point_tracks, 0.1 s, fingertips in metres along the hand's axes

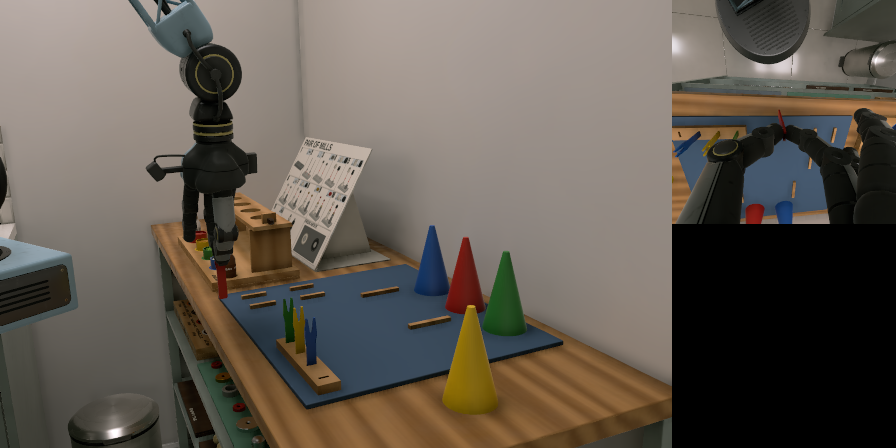R -186 40 1001, -1 95 32, -39 -29 87, 0, tips 0 -12 175, 30 99 175, 0 9 177, -30 98 175. Base. Camera 411, -4 -97 -22
0: (214.8, 175.1, 0.963)
1: (220.4, 249.9, 0.992)
2: (217.5, 245.8, 1.010)
3 thumb: (0.000, -0.012, 0.175)
4 index: (0.030, 0.099, 0.175)
5 middle: (0.000, 0.009, 0.177)
6 ring: (-0.030, 0.098, 0.175)
base: (0.000, 0.000, 0.000)

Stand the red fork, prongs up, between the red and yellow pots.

0: (204.3, 167.9, 1.023)
1: (209.5, 238.5, 1.054)
2: (207.0, 234.6, 1.071)
3 thumb: (0.000, -0.004, 0.172)
4 index: (0.030, 0.096, 0.176)
5 middle: (0.000, -0.004, 0.171)
6 ring: (-0.030, 0.094, 0.176)
